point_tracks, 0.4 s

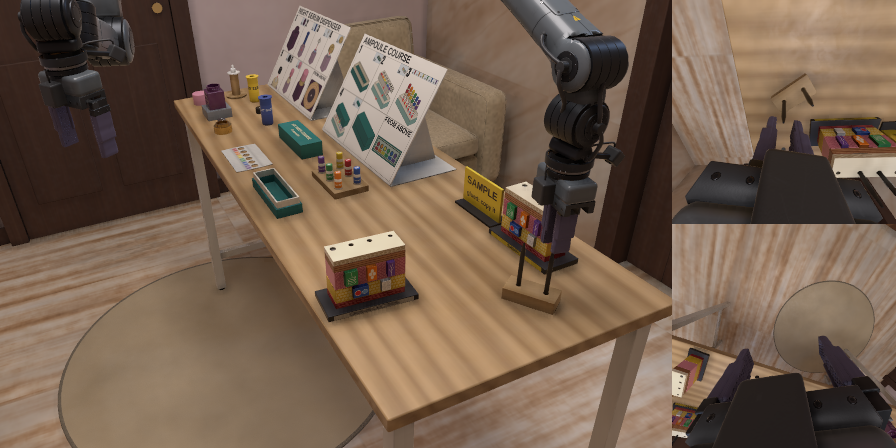R -420 -137 994, 5 86 51, -84 -24 48, 94. L 357 26 955, 5 86 51, -20 -49 85, 22. Base. Camera 1481, -5 -86 -51
0: (67.1, 72.0, 0.932)
1: (109.3, 148.1, 0.966)
2: (66.1, 136.4, 1.021)
10: (565.9, 172.7, 0.894)
11: (548.0, 232.6, 0.973)
12: (561.3, 246.0, 0.937)
base: (0.000, 0.000, 0.000)

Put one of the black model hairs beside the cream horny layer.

0: (67.1, 72.0, 0.932)
1: (109.3, 148.0, 0.967)
2: (66.0, 136.4, 1.021)
10: (561.7, 190.6, 0.909)
11: (544.4, 248.2, 0.988)
12: (557.3, 261.9, 0.953)
